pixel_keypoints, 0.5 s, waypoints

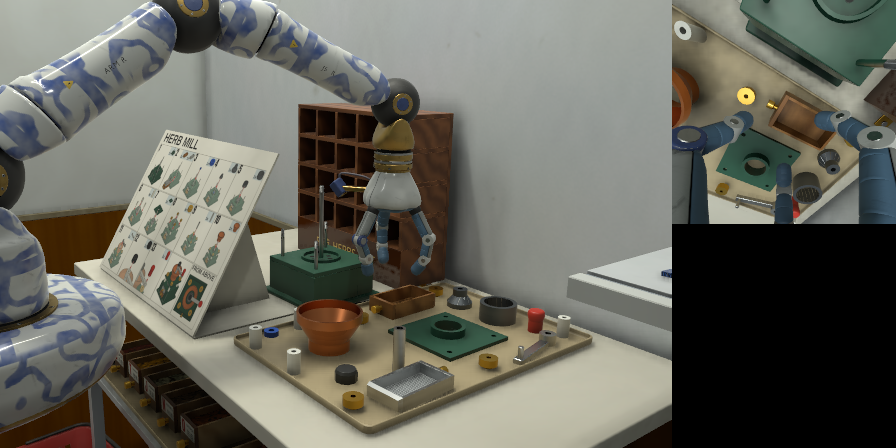R 85 62 1068, -2 97 23, 78 -13 61, 71, tips 0 -44 147, 38 22 147, -38 22 147. Base. Camera 1219, 1 -97 -23

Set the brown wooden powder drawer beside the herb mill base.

R554505517529621516572603518t500499500i500500500m500500500
